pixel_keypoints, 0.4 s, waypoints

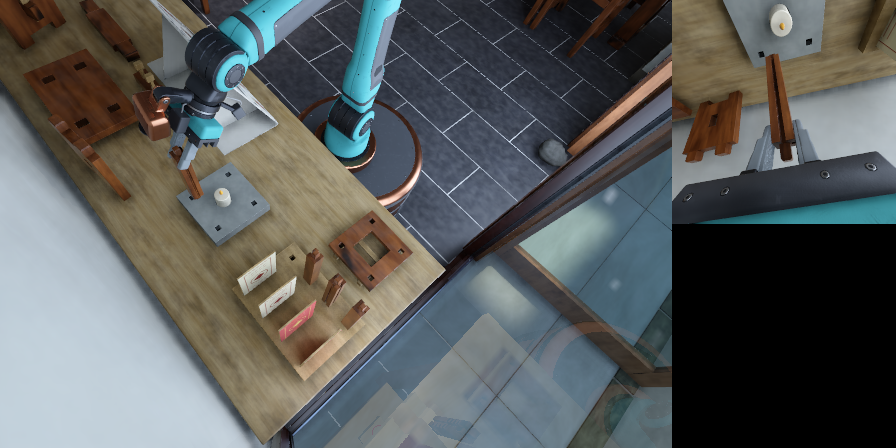R -327 -137 771, -52 68 52, 68 70 -23, 26. Camera 919, 12 -41 -90

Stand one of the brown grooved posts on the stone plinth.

R354333537334397531340406538
